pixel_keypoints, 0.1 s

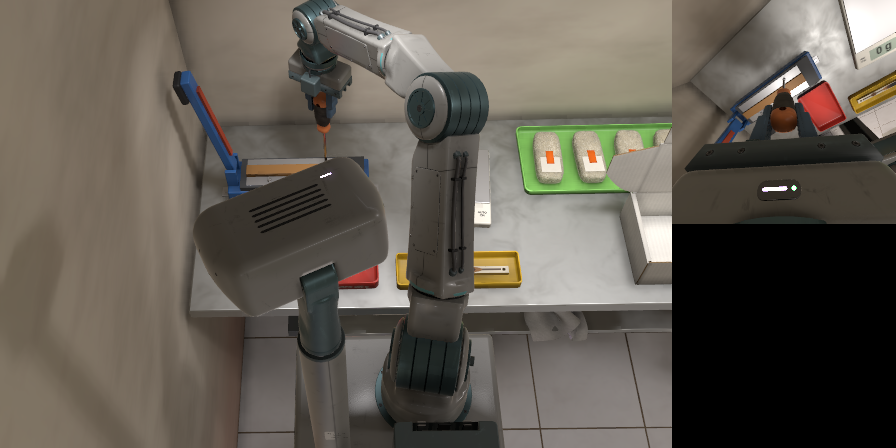R -28 -228 1585, 2 55 83, 87 41 -29, 31. Base. Camera 2315, -3 -54 -84

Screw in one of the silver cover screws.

R483264505477321504493336505 B500500500
